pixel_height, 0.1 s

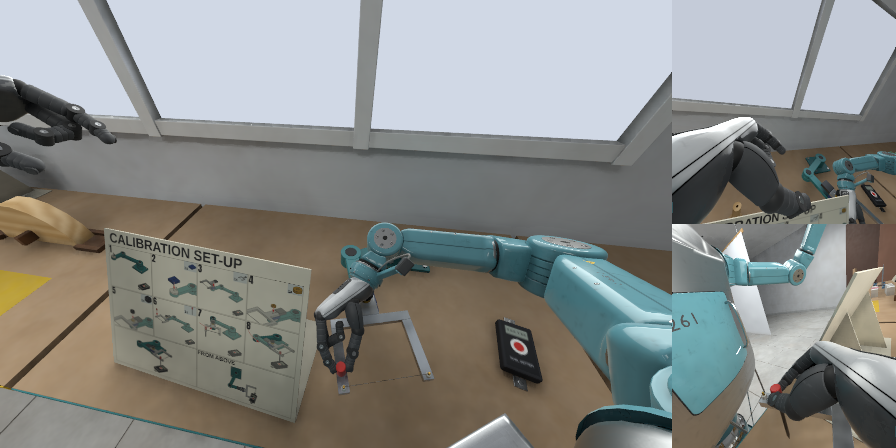R 9 412 135, 9 58 -81, -99 -3 -12, 1, tips 18 37 124, 16 60 125, 7 45 62. L -306 98 253, 80 58 -14, -17 0 -98, 43, tips 15 -7 124, 15 -87 126, 6 -43 74. Base. Head -20 40. Camera 549, 0 64 77, 100 0 0

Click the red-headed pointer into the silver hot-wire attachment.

R341364128500500499499t501533483i507468482m500500500 L068146452500500500499t500500500i500500500m500500499
